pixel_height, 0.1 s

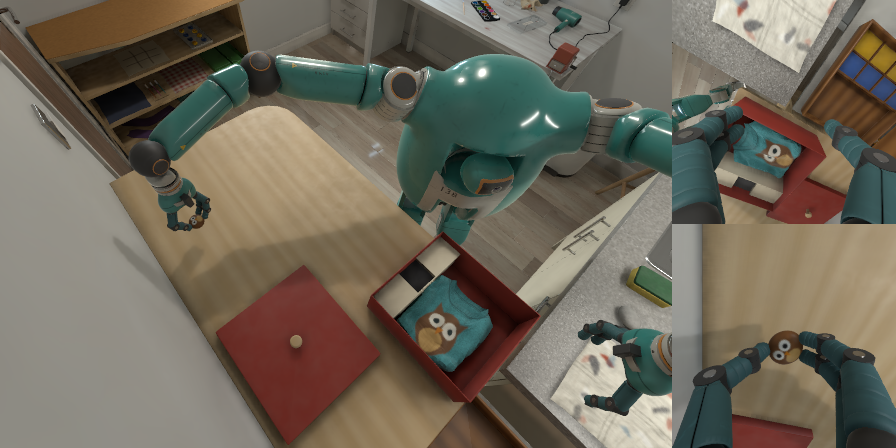R -365 714 414, -1 100 -1, 51 1 86, 31, tips 0 -24 145, 12 24 146, -12 24 147. L 454 586 49, 1 100 1, -36 1 -93, 91, tips 0 55 145, 12 -53 147, -12 -53 147. Base. Camera 799, 1 87 49, 100 -1 0

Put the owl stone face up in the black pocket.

R198218096501502500485t500511497i500492498m500491498 L592366213500500500501t500500500i500500500m500500500 B500500500
